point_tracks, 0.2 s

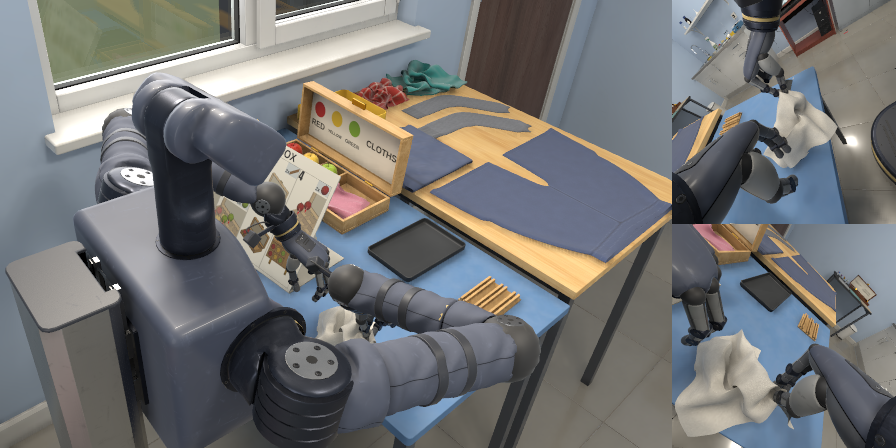R 69 214 1332, -7 80 60, 69 -40 61, 0, tips 14 35 125, 24 48 125, 6 49 126, -10 43 56, -22 42 51. L -63 143 1415, -7 80 60, -92 -29 28, 32, tips 15 -23 124, 24 -71 126, 7 -71 126, -10 -40 66, -21 -39 60. Base. Camera 1061, 7 -80 -60
0: (375.2, 284.3, 1.260)
1: (365.6, 330.5, 1.326)
2: (372.1, 325.6, 1.338)
3: (0.014, 0.035, 0.125)
4: (0.024, 0.048, 0.125)
5: (0.006, 0.049, 0.126)
6: (-0.010, 0.043, 0.056)
7: (-0.022, 0.042, 0.051)
10: (308.3, 246.2, 1.343)
11: (294.8, 285.5, 1.423)
12: (316.8, 293.1, 1.408)
13: (0.015, -0.023, 0.124)
14: (0.024, -0.071, 0.126)
15: (0.007, -0.071, 0.126)
16: (-0.010, -0.040, 0.066)
17: (-0.021, -0.039, 0.060)
base: (0.000, 0.000, 0.000)

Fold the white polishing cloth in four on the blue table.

0: (381.1, 273.0, 1.250)
1: (371.2, 320.0, 1.316)
2: (377.6, 315.2, 1.328)
3: (0.019, 0.072, 0.107)
4: (0.018, 0.031, 0.116)
5: (0.004, 0.032, 0.114)
7: (-0.021, 0.041, 0.051)
10: (308.2, 246.2, 1.344)
11: (294.8, 285.4, 1.423)
12: (316.8, 293.1, 1.408)
15: (0.007, -0.070, 0.125)
16: (-0.010, -0.041, 0.066)
